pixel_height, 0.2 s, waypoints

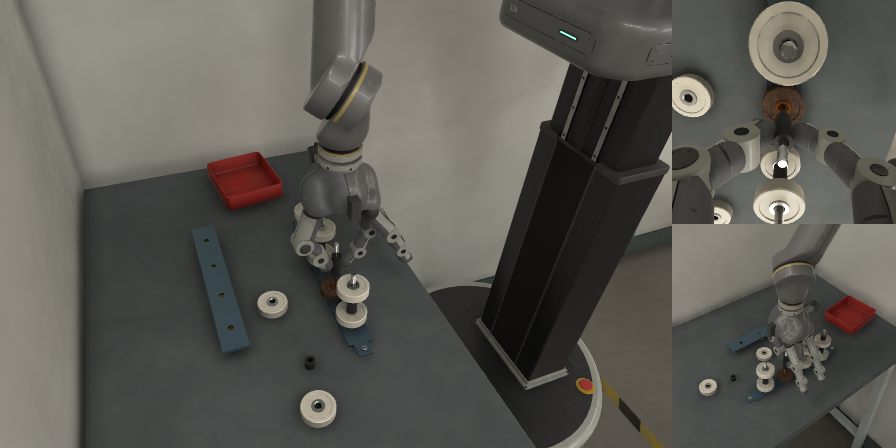R 14 546 584, 0 100 0, 94 0 35, 11, tips 0 -19 175, 30 105 172, 0 15 177, -30 104 172. Base. Camera 629, 2 63 77, 100 -2 0

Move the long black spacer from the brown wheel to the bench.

R336231134500500500489t500510496i500495503m500485494r500495503 B501500500
